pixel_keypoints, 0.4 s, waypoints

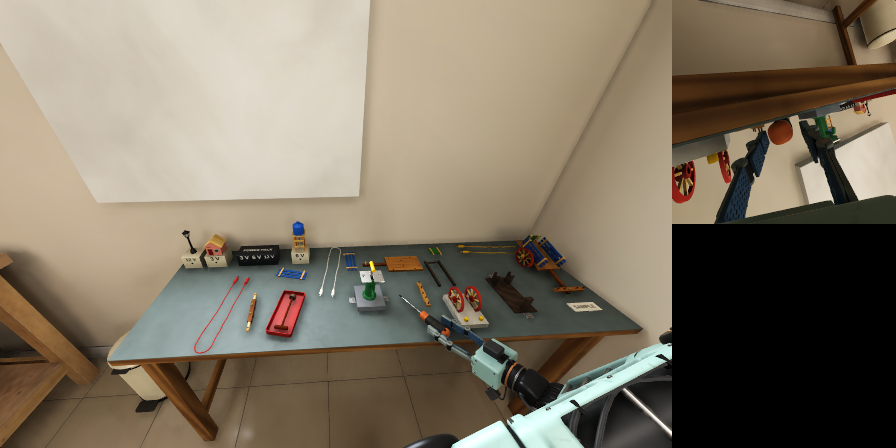R 329 323 701, -51 -22 83, -85 27 -45, 55. Base. Camera 666, 0 -86 -51

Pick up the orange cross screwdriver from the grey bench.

R640705525606652497599661522 B500500500
